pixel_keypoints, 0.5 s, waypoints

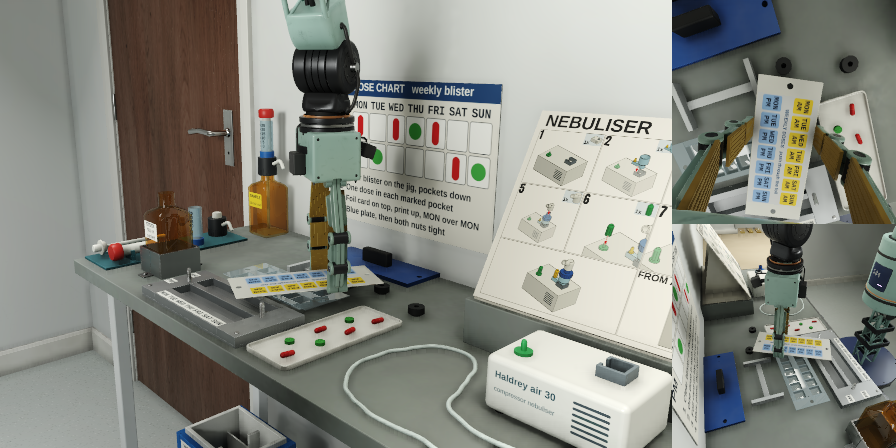R -14 78 1111, 0 97 25, 29 24 -93, 99. Camera 408, 0 -97 -24

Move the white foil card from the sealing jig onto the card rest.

R490453571466541545518555598
